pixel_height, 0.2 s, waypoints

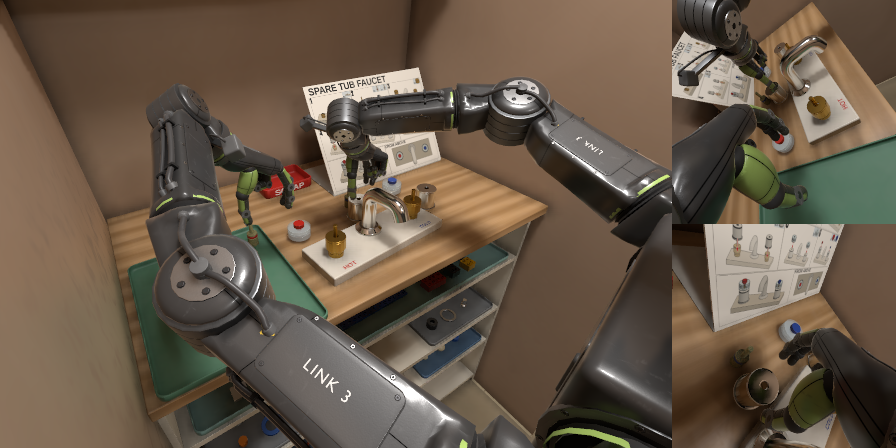R 56 417 754, 1 100 0, 52 0 86, 67, tips 15 6 124, 24 88 125, 7 88 126, -10 40 66, -22 39 59. L -130 348 549, 1 100 0, -72 1 -70, 68, tips 15 -5 124, 24 -88 126, 6 -89 125, -10 -40 66, -22 -39 59. Base. Camera 505, -1 57 82, 100 1 0

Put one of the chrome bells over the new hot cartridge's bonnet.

R359192070501499501501t500500500i500500500m500501500r500500500l501500500 L255208161500496500501t500500500i500500500m500500500r500500499l500499500 B500500500
